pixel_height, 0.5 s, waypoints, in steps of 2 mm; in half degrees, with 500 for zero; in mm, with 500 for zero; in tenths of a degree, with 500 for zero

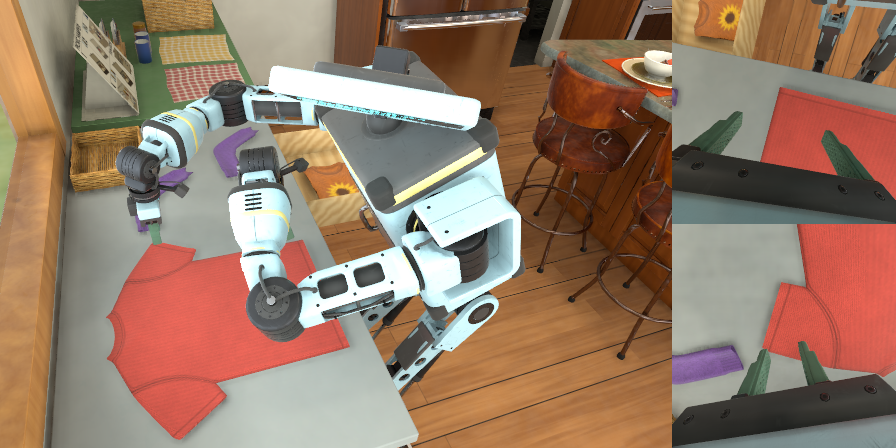R -402 871 943, 1 100 1, 33 1 -95, 40. L -87 780 927, 17 92 35, 36 28 -89, 110. Base. Camera 1741, 4 65 76, 100 -5 0

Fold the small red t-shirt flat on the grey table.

R155232435 L298217460465503516500
